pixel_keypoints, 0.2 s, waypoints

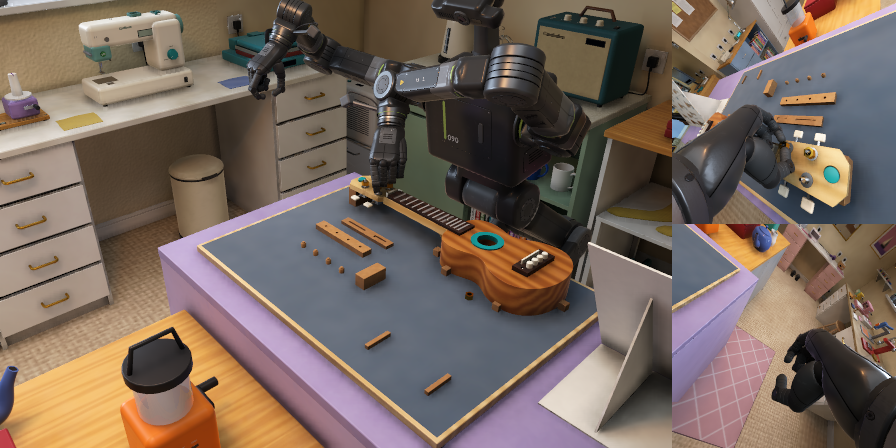R -172 -319 1542, 1 86 51, -76 33 -55, 10, tips 18 29 107, 18 65 107, 6 44 74, -10 40 66, -22 39 59. L 93 -74 1316, -1 88 47, 17 -47 87, 3, tips 18 -34 106, 18 -58 108, 7 -45 63, -10 -43 56, -22 -41 51. Base. Camera 686, -1 -86 -51

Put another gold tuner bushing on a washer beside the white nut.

R429242500438311501426315499t500500499i500500500m500500500r500500500l500500499 L544373502542449500541454504t500495498i500506497m500500500r500500500l501501501 B500500500
